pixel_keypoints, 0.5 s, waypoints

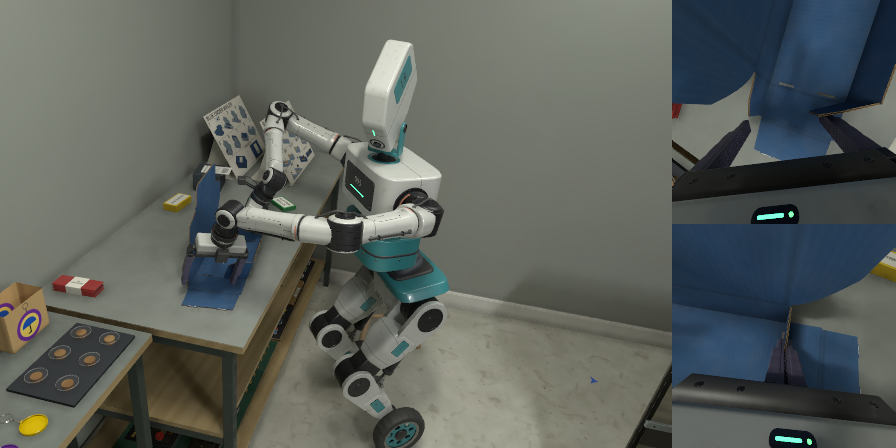R -357 35 1688, -62 69 37, 2 -46 89, 2. L -363 159 1416, -37 71 60, 88 7 46, 128. Base. Camera 1663, 9 -88 -46

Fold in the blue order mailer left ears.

R413484507395522510396521505 L379537506398585496351566532 B500500500
